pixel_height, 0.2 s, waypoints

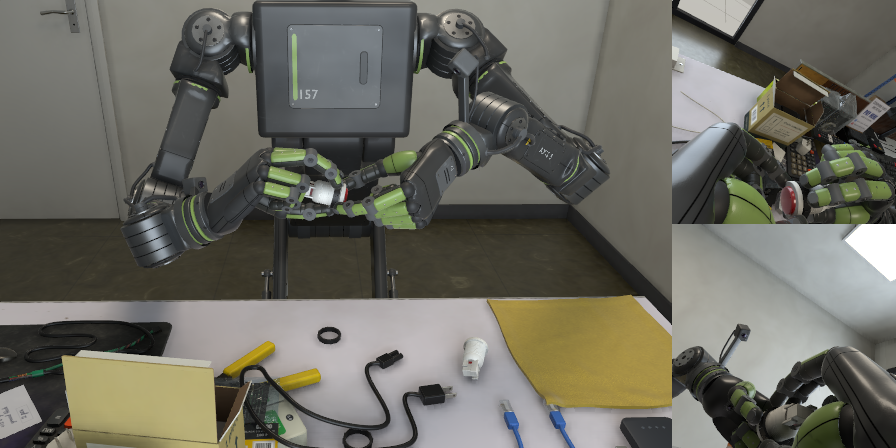R -8 259 649, 98 22 3, 22 -96 -18, 29, tips 16 24 124, 24 68 126, 7 68 125, -10 40 66, -21 39 59. L 13 263 647, -95 30 10, 2 -25 97, 15, tips 15 -26 124, 16 -66 125, 7 -45 63, -10 -43 56, -22 -42 51. Camera 499, 0 42 91, 100 -1 0

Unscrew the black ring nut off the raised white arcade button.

R327192240468492499482t501521494i499489497m499489496r500500497l501500497 L345197236532508500485t503476492i503523492r500500500l500500500
